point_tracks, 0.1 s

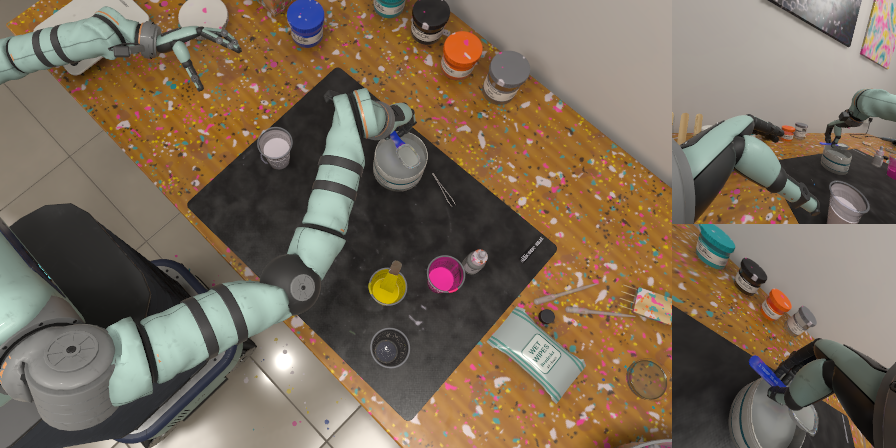R 110 -178 1048, 1 30 95, 85 -50 15, 11, tips 13 28 104, 18 51 105, 3 51 105. L -222 -294 1008, 69 67 26, -71 70 7, 81, tips 13 10 103, 18 -89 104, 3 -89 105. Camera 1808, -1 -30 -95
0: (397.6, 99.1, 0.934)
1: (384.9, 135.1, 1.046)
2: (398.2, 127.6, 1.050)
3: (0.013, 0.028, 0.104)
4: (0.018, 0.051, 0.105)
5: (0.003, 0.051, 0.105)
10: (166.7, 16.4, 0.977)
11: (197.8, 85.4, 1.012)
12: (235.1, 46.5, 1.005)
13: (0.013, 0.010, 0.103)
14: (0.018, -0.089, 0.104)
15: (0.003, -0.089, 0.105)

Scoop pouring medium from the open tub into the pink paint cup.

0: (397.6, 99.0, 0.934)
1: (387.3, 133.8, 1.046)
2: (395.9, 128.9, 1.049)
3: (0.014, 0.044, 0.098)
4: (0.017, 0.040, 0.102)
5: (0.003, 0.045, 0.102)
10: (166.8, 16.5, 0.977)
11: (197.9, 85.4, 1.012)
12: (235.2, 46.5, 1.005)
